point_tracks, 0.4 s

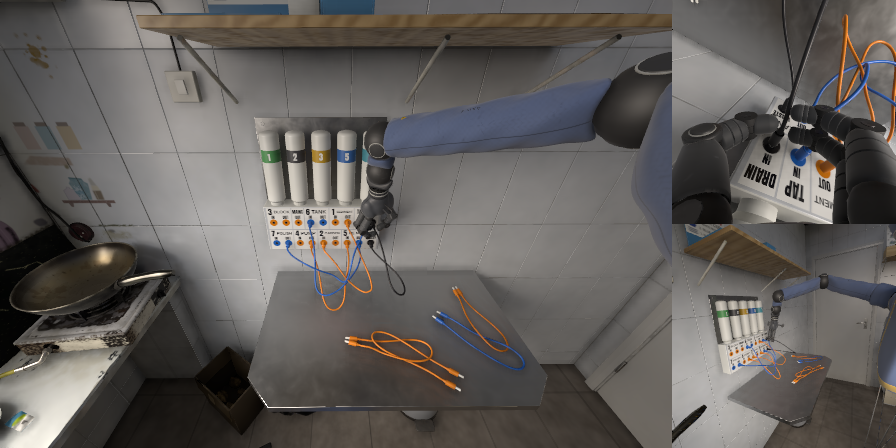R 140 24 888, 6 66 75, -91 35 -23, 12, tips 0 -18 159, 15 16 160, -15 16 160. Base. Head 7 31. Camera 773, 0 -86 -52
0: (376.3, 205.9, 0.798)
1: (378.1, 228.1, 0.892)
2: (370.3, 231.2, 0.885)
3: (0.000, -0.018, 0.159)
4: (0.015, 0.016, 0.160)
5: (-0.015, 0.016, 0.160)
base: (0.000, 0.000, 0.000)
head: (0.130, 0.537)

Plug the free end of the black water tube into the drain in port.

0: (375.6, 207.2, 0.798)
1: (378.2, 227.9, 0.895)
2: (371.2, 232.3, 0.886)
3: (0.000, -0.018, 0.158)
5: (-0.015, 0.017, 0.160)
base: (0.000, 0.000, 0.001)
head: (0.129, 0.538)
